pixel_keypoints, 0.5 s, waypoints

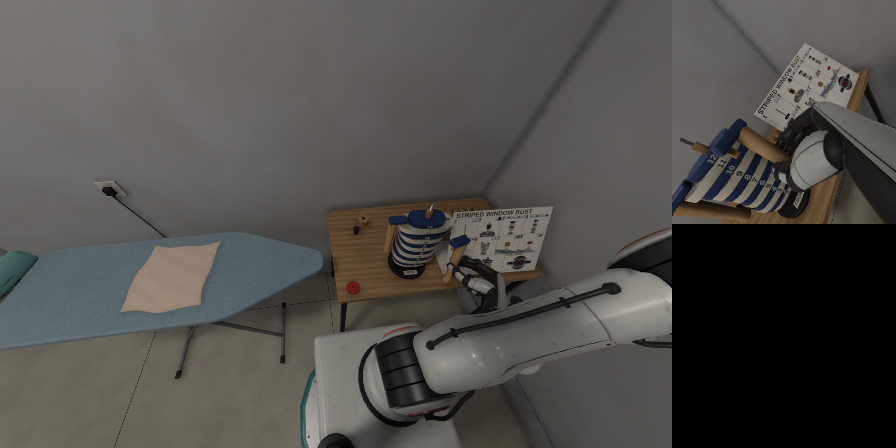R 418 141 782, -56 -43 71, 83 -30 48, 19, tips 21 47 176, 33 87 178, 8 87 176, -15 61 80, -31 59 72. Base. Camera 921, 0 -65 -76

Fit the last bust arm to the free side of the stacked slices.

R648574555620536558626533540t503528490i498485495m499487494r500500500l501500500 B500500500
